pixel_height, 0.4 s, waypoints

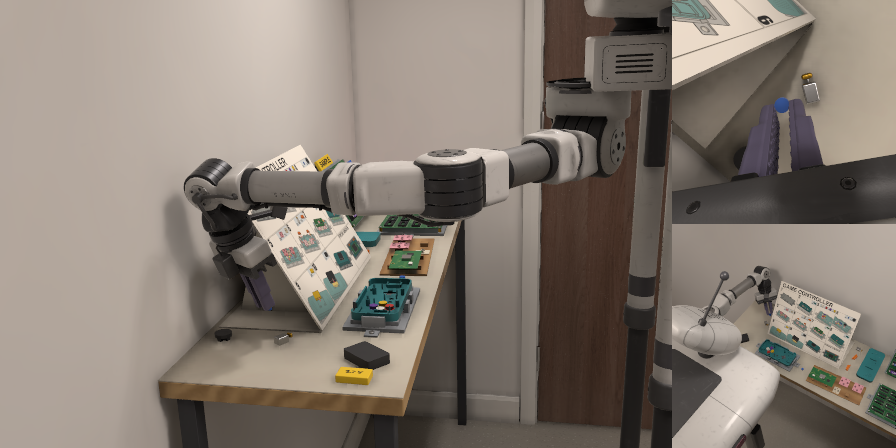R -144 410 1102, 26 94 22, 64 0 -77, 10. Base. Camera 483, -1 25 97, 100 6 0

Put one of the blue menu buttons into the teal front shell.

R313285096500500500498 B500500500
